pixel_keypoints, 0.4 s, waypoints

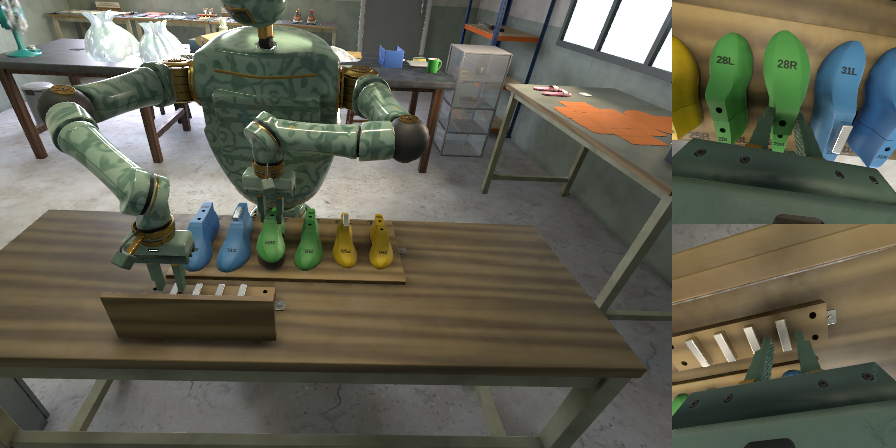R -333 121 728, -5 82 57, -100 -3 -4, 30. L -155 -16 872, -5 82 57, -99 -9 5, 28. Base. Camera 590, 5 -82 -57

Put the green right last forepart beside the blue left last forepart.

R322520503349590504324589503 L432422507431488505439489507 B500499500
